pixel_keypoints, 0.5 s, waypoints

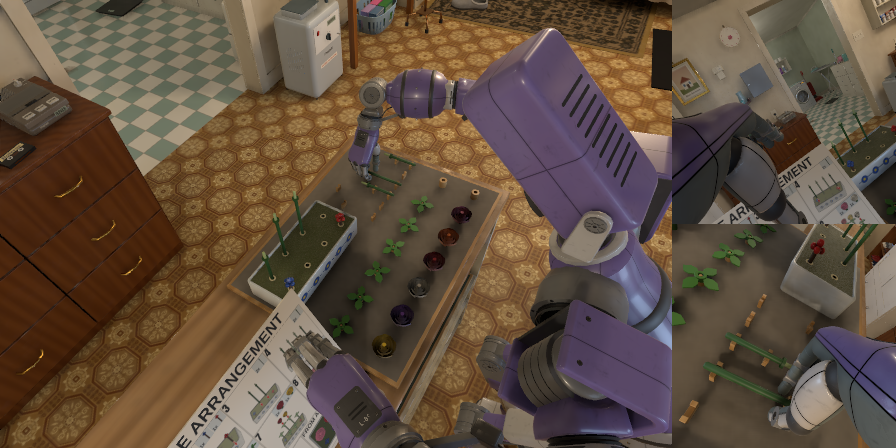R 100 -144 1221, 26 50 83, -57 77 -28, 7, tips 15 31 124, 15 63 126, 6 43 74, -10 40 66. L 2 194 557, -17 22 96, 63 77 -6, 96, tips 15 12 123, 21 -106 124, 4 -106 125, -13 -107 122. Base. Camera 909, -7 -62 -78

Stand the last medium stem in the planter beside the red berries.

R527380501536418500533426502t500508500i501489500m500500501r500500499 L522746499529781499471673499 B501500500
